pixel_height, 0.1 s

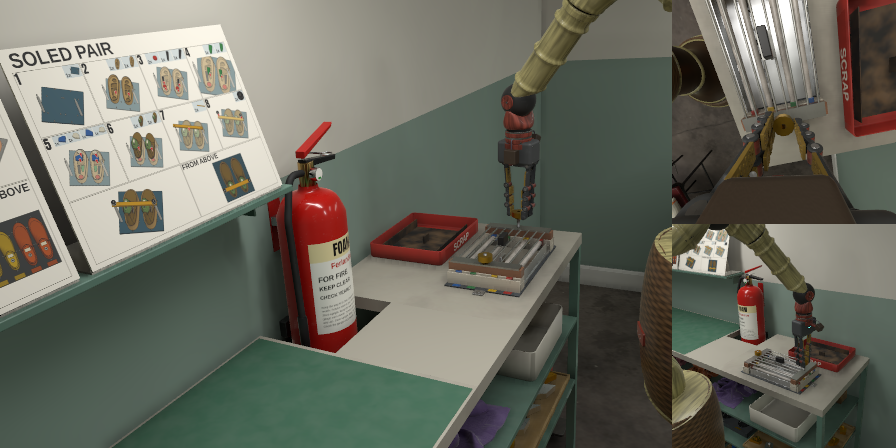R 418 538 1585, 0 100 1, -74 -1 67, 31. Base. Camera 645, -3 32 95, 100 9 0

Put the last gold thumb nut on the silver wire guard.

R518210103500500500470 B500500500
